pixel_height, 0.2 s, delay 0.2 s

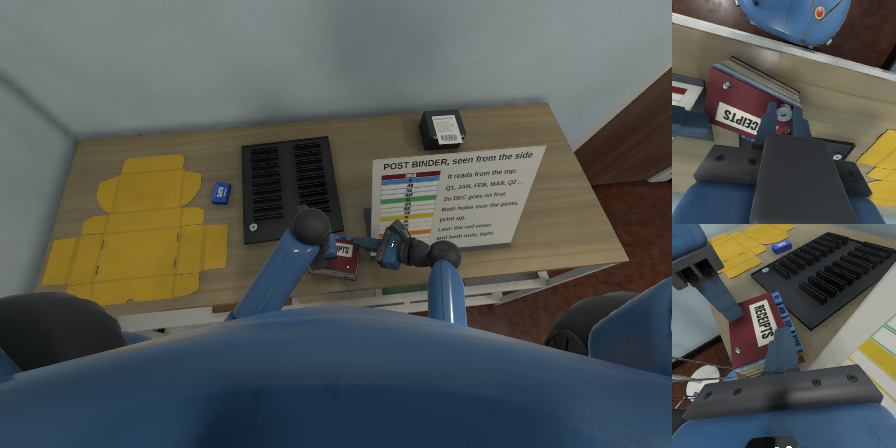R 62 765 286, -81 49 33, 38 0 93, 0. L -47 766 236, 0 100 0, -99 0 -15, 22. Base. Head 0 66. Camera 854, 0 91 41, 100 0 0

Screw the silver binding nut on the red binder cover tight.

R358243085499500499500 L317260090500521500515 B500500500
